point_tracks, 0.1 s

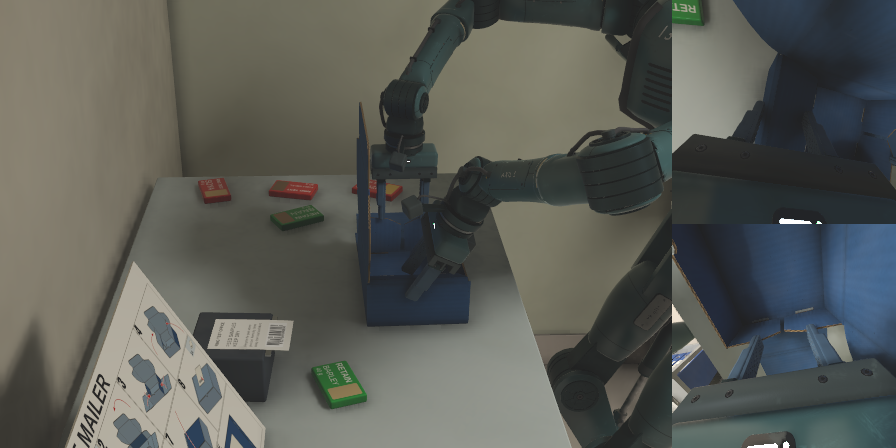R 116 -22 1731, 0 89 47, -100 2 -4, 60. L 120 87 1541, -47 71 52, -3 -60 80, 53. Base. Camera 850, -1 -89 -45
0: (403.1, 147.6, 1.675)
1: (423.8, 209.8, 1.733)
2: (378.2, 210.8, 1.730)
10: (452.0, 223.7, 1.479)
11: (409.2, 263.4, 1.570)
12: (413.6, 293.7, 1.512)
base: (0.000, 0.000, 0.000)

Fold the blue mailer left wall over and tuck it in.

0: (403.3, 154.0, 1.681)
1: (423.9, 215.3, 1.739)
2: (380.2, 216.9, 1.736)
10: (450.3, 228.4, 1.492)
11: (408.8, 271.6, 1.579)
12: (412.9, 298.6, 1.521)
base: (0.000, 0.000, -0.001)
